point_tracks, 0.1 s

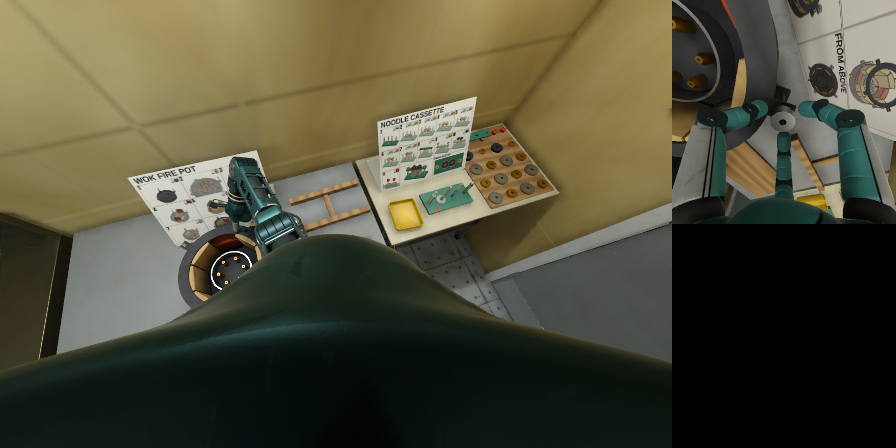R -295 -6 853, 0 40 92, 57 -76 32, 42, tips 0 -31 152, 25 14 152, -25 15 152. Base. Camera 911, 0 -41 -91
0: (240.0, 205.6, 0.743)
1: (246.4, 227.8, 0.843)
2: (258.3, 214.7, 0.863)
3: (0.000, -0.031, 0.152)
4: (0.025, 0.014, 0.152)
5: (-0.025, 0.015, 0.152)
base: (0.000, 0.000, 0.000)

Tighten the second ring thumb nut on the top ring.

0: (239.6, 205.2, 0.742)
1: (248.2, 226.2, 0.844)
2: (255.7, 216.7, 0.859)
3: (0.000, -0.019, 0.152)
4: (0.015, 0.008, 0.152)
5: (-0.016, 0.009, 0.152)
base: (0.000, 0.000, 0.001)
